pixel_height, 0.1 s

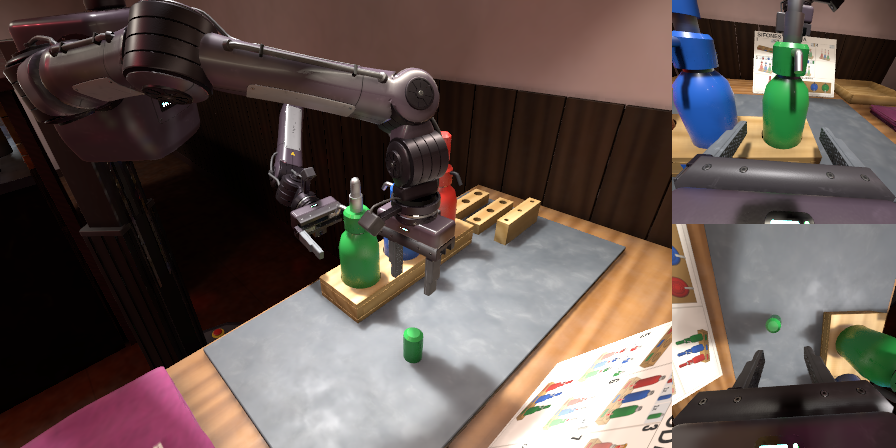R 91 418 487, 0 100 0, -68 0 73, 56. L -28 468 675, 56 21 -80, -82 0 -57, 104. Base. Camera 585, -4 53 85, 100 8 0

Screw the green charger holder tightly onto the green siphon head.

R413306124500488499500 L341240117 B500500500
